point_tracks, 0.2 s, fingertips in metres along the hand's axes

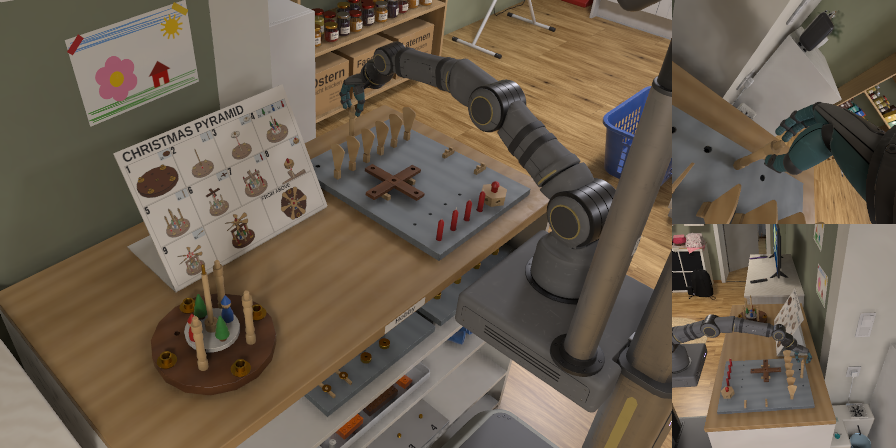R 42 -291 1680, -6 73 68, -56 -59 58, 30, tips 13 18 104, 20 61 105, 6 61 105. Base. Camera 971, 1 -78 -63
0: (355.6, 64.5, 1.599)
1: (357.5, 112.0, 1.666)
2: (345.9, 102.3, 1.695)
3 thumb: (0.013, 0.018, 0.104)
4 index: (0.020, 0.061, 0.105)
5 middle: (0.006, 0.061, 0.105)
base: (0.000, 0.000, 0.000)

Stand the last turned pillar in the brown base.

0: (355.7, 68.5, 1.605)
1: (357.5, 115.7, 1.672)
2: (346.1, 105.8, 1.701)
